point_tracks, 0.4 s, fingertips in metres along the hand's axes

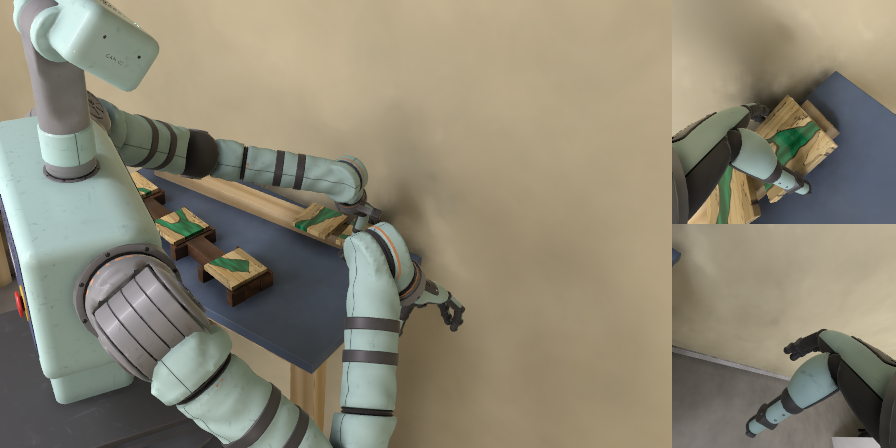R 126 156 1205, -4 81 59, 90 -23 38, 81, tips 13 -10 103, 18 89 104, 3 90 105. L 51 38 1735, -12 88 46, -46 36 -81, 81, tips 9 -5 106, 18 -110 89, 3 -110 91. Base. Camera 1081, 4 -81 -59
0: (430.2, 265.5, 1.134)
1: (391.1, 338.9, 1.185)
2: (450.0, 320.1, 1.224)
3 thumb: (0.013, -0.010, 0.103)
4 index: (0.018, 0.089, 0.104)
5 middle: (0.003, 0.090, 0.105)
10: (366.9, 189.5, 1.681)
11: (348.5, 250.0, 1.694)
12: (369.2, 232.0, 1.776)
13 thumb: (0.009, -0.005, 0.106)
14 index: (0.018, -0.110, 0.089)
15 middle: (0.003, -0.110, 0.091)
base: (0.000, 0.000, 0.000)

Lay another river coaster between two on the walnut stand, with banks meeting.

0: (430.0, 265.4, 1.134)
1: (391.0, 339.0, 1.185)
2: (450.0, 320.1, 1.224)
10: (366.9, 189.5, 1.681)
11: (349.4, 249.2, 1.698)
12: (368.4, 232.8, 1.773)
13 thumb: (0.012, -0.021, 0.108)
14 index: (0.018, -0.110, 0.090)
